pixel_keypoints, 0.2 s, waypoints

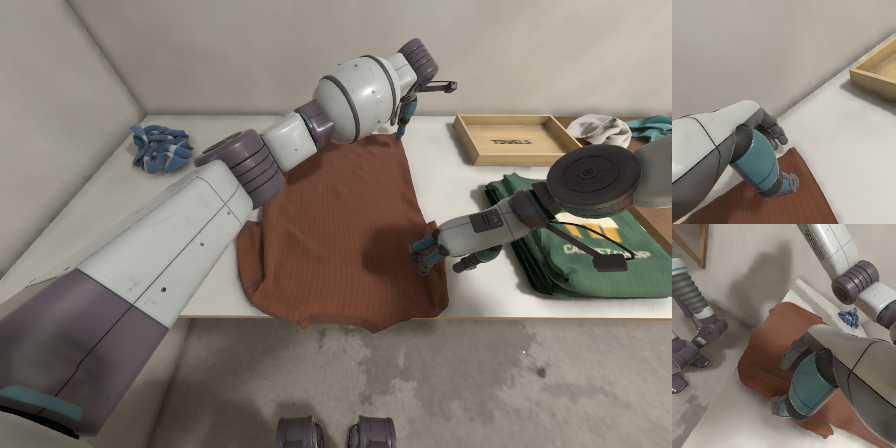R 219 86 477, -3 57 82, -100 -4 0, 52, tips 21 22 153, 30 94 155, 6 94 155. L 208 -322 769, 0 56 83, -9 83 -55, 56, tips 22 -20 153, 30 -96 155, 6 -96 154. Base. Head 0 54. Camera 493, 0 -58 -81

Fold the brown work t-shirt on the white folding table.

R634514500622562500586560500t500500500i500500500m500500500 L570299500562364504560346496t500500500i500500500 E500503
